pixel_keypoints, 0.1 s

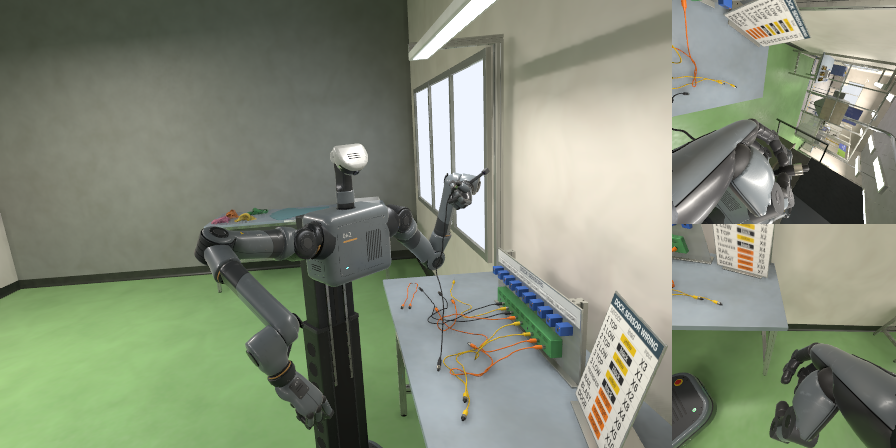R -63 457 1005, -1 80 59, 83 34 -44, 12, tips 18 26 107, 26 66 109, 6 44 75, -13 40 67. L 400 -116 1435, -71 -26 -65, -9 -89 45, 1, tips 16 -33 107, 25 -56 110, 6 -44 64, -13 -42 57. Base. Camera 849, -9 -97 -22

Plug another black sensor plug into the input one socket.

R472739500467776502479788499t500500500i500500500m500500499r500500501 L630472546620456535621460539t503488494i499512493m500500500r500501500 B500500500
